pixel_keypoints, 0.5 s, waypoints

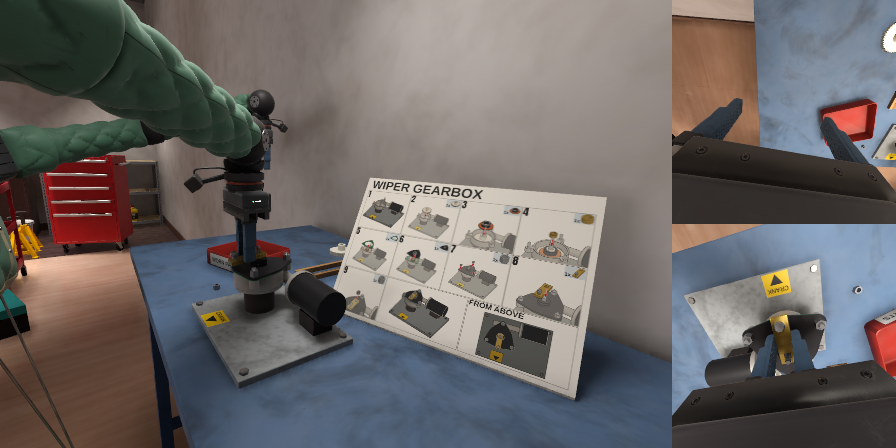R -169 55 620, -3 98 22, -58 -19 79, 21. L -261 -209 1168, -3 98 22, 44 21 -87, 110. Camera 1183, 3 -98 -22

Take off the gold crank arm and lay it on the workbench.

R408423491413522497407517485 L426359500431412500422409500
